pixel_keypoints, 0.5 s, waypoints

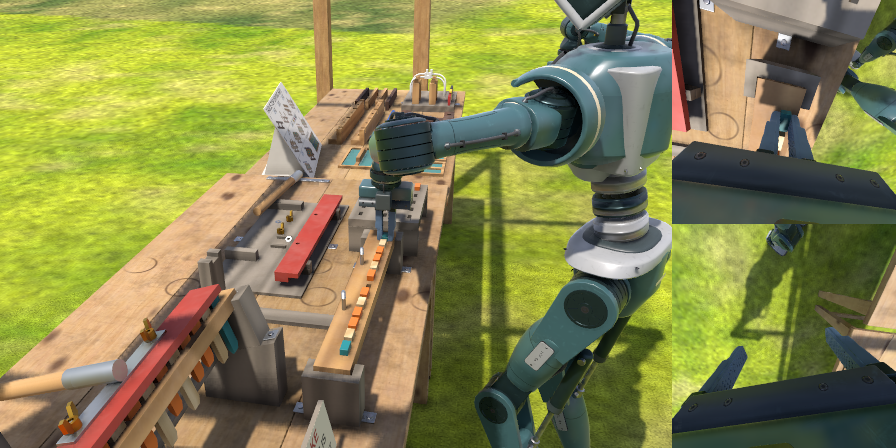R 636 -329 1678, 4 90 42, -99 9 -10, 110. L 110 23 1335, 2 90 43, 97 8 -21, 13. Base. Camera 703, -3 -90 -43

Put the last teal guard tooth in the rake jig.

R731257500 L549439500558515499538513501 B500500500
